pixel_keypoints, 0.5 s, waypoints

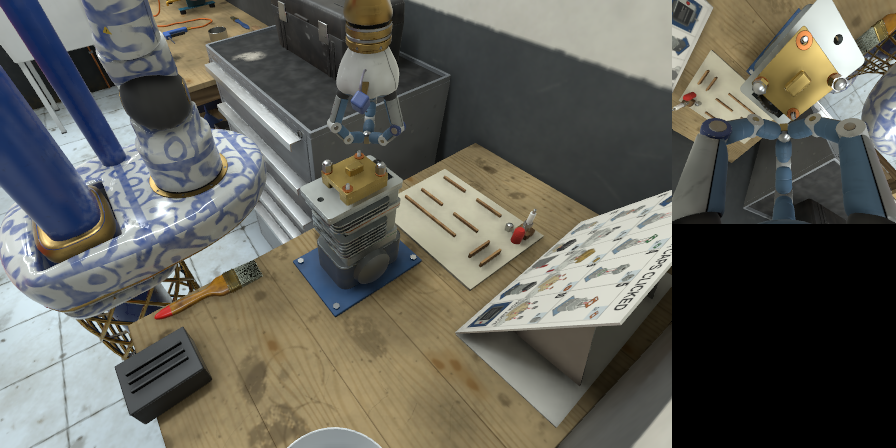R 51 -137 593, 5 67 74, -77 -44 46, 10, tips 0 -13 131, 12 7 132, -11 6 132. Base. Camera 622, -4 -68 -73

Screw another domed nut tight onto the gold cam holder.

R524271506528380511518375501t500505497i493495496m507497496 B500500500
